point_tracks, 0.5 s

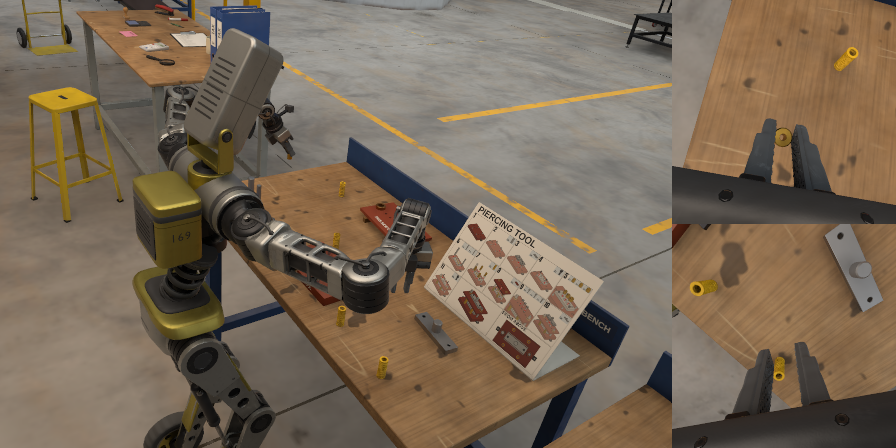R 156 154 1413, -11 85 51, 99 5 12, 22. L -166 -261 2085, 36 61 71, 53 49 -69, 17. Base. Camera 1032, 10 -85 -51
0: (407.3, 245.1, 1.351)
1: (390.5, 285.7, 1.410)
2: (407.4, 286.3, 1.415)
10: (274.4, 126.3, 2.000)
11: (291.4, 152.5, 2.072)
12: (286.5, 148.4, 2.098)
base: (0.000, 0.000, 0.000)

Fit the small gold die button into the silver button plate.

0: (407.3, 245.1, 1.351)
1: (390.4, 285.6, 1.410)
2: (407.4, 286.3, 1.415)
10: (280.2, 144.0, 1.899)
11: (297.9, 173.0, 1.958)
12: (297.0, 170.3, 1.974)
